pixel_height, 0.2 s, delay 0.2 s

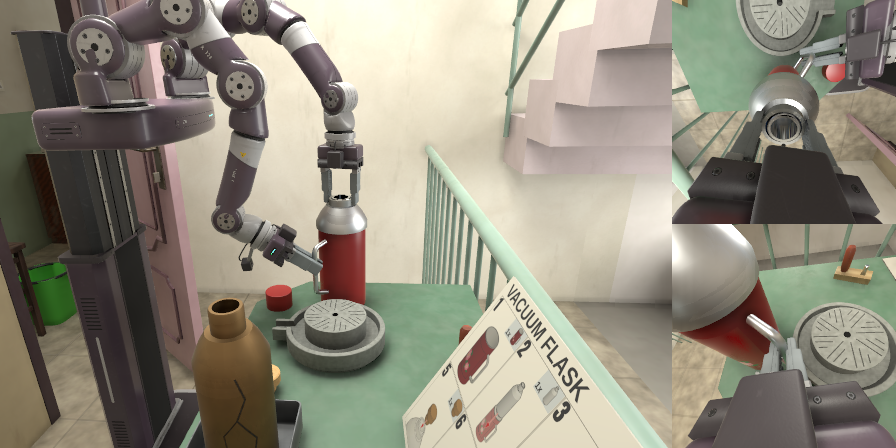R -57 407 870, 81 58 6, 7 0 -100, 11. L 6 266 944, 0 100 0, -94 0 33, 56. Base. Camera 539, -1 33 94, 100 2 0

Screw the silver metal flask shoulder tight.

R314265132499500500489 L340197271500549501489 B500500500
